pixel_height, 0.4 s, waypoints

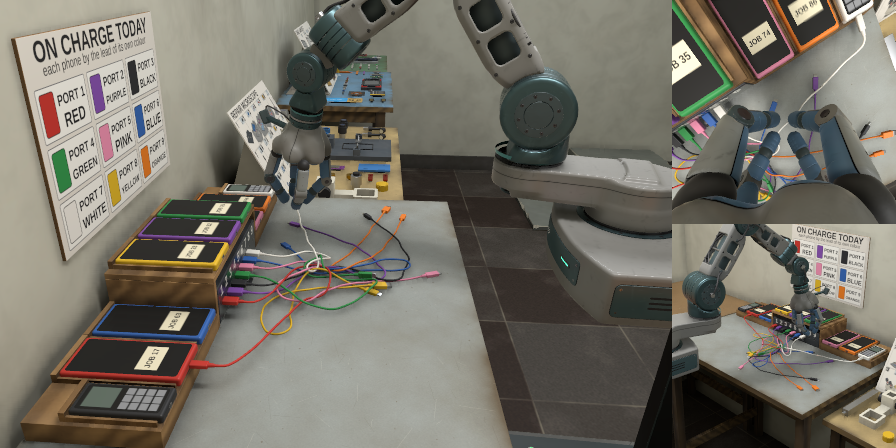R -79 416 1022, -15 97 17, 98 12 18, 22, tips 0 -20 158, 21 0 157, 0 20 157, -21 0 158. Base. Camera 530, 0 42 91, 100 0 0

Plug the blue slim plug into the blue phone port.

R308196121489546498501t500500500i500500500m500500500r500500499 B500500500
